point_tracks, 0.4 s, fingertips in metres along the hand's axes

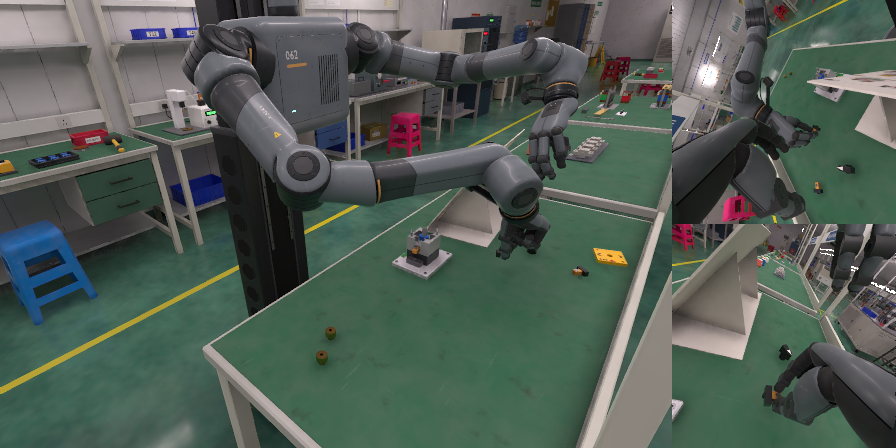R 372 57 784, -4 82 57, 86 -26 44, 0, tips 16 35 124, 24 56 125, 6 44 68, -13 41 60. L 463 -121 782, 33 93 19, 75 -38 54, 61, tips 17 -8 124, 27 -85 125, 6 -85 125, -13 -40 66. Base. Camera 1163, -5 -89 -46
0: (527.9, 201.7, 0.716)
1: (506.1, 251.2, 0.779)
2: (512.2, 248.5, 0.788)
3 thumb: (0.016, 0.035, 0.124)
4 index: (0.024, 0.056, 0.125)
5 middle: (0.006, 0.044, 0.068)
6 ring: (-0.013, 0.041, 0.060)
10: (539.8, 111.0, 0.759)
11: (560.0, 160.9, 0.804)
12: (543.8, 172.1, 0.760)
13 thumb: (0.017, -0.008, 0.124)
14 index: (0.027, -0.085, 0.125)
15 middle: (0.006, -0.085, 0.125)
16 ring: (-0.013, -0.040, 0.066)
base: (0.000, 0.000, 0.000)

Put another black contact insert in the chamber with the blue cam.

0: (512.1, 190.5, 0.727)
1: (491.6, 241.7, 0.785)
2: (495.2, 238.0, 0.799)
3 thumb: (0.018, 0.043, 0.122)
4 index: (0.023, 0.048, 0.122)
5 middle: (0.006, 0.044, 0.065)
6 ring: (-0.013, 0.042, 0.058)
13 thumb: (0.017, -0.007, 0.124)
15 middle: (0.006, -0.086, 0.125)
